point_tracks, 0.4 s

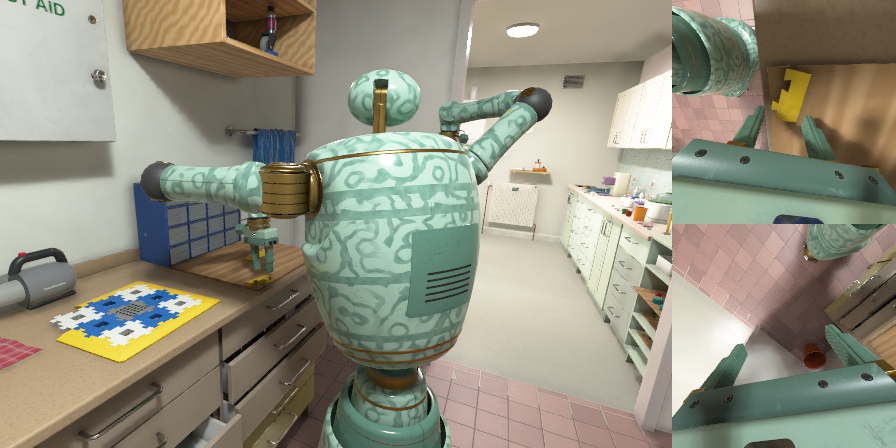R 387 -170 1262, -4 97 24, -86 9 -50, 110. L -223 132 1085, 5 99 15, -76 -6 64, 53. Base. Camera 445, 4 -97 -24
0: (447.1, 140.9, 1.234)
1: (455.8, 175.0, 1.295)
2: (430.1, 175.7, 1.230)
10: (258.9, 227.5, 1.066)
11: (255.0, 264.3, 1.108)
12: (269.9, 267.6, 1.062)
base: (0.000, 0.000, 0.000)

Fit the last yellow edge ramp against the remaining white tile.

0: (447.2, 140.9, 1.233)
1: (455.9, 175.0, 1.295)
2: (430.2, 175.7, 1.229)
10: (258.6, 228.3, 1.066)
11: (254.7, 265.1, 1.108)
12: (269.7, 268.4, 1.061)
